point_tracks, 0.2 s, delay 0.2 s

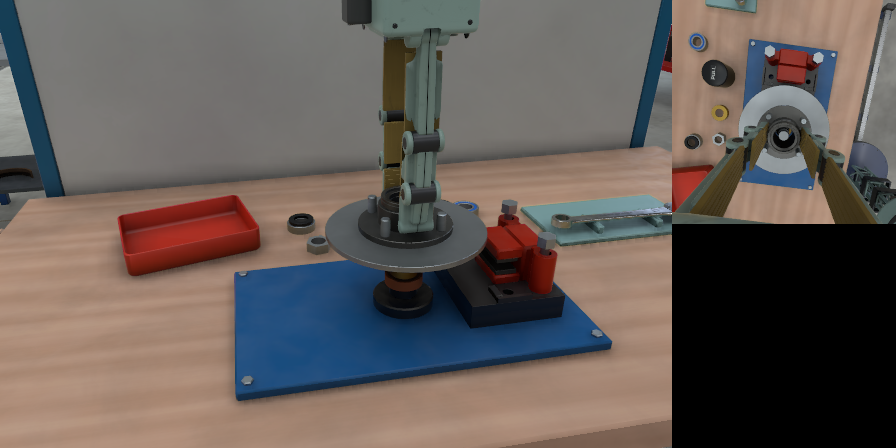R 72 -30 570, 3 90 44, 16 43 -89, 56. Camera 372, -3 -90 -44
0: (409.2, 74.9, 0.517)
1: (396.0, 180.0, 0.604)
2: (416.4, 208.7, 0.537)

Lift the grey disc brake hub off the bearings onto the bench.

0: (410.8, 16.4, 0.494)
1: (398.0, 135.5, 0.577)
2: (417.0, 156.8, 0.518)
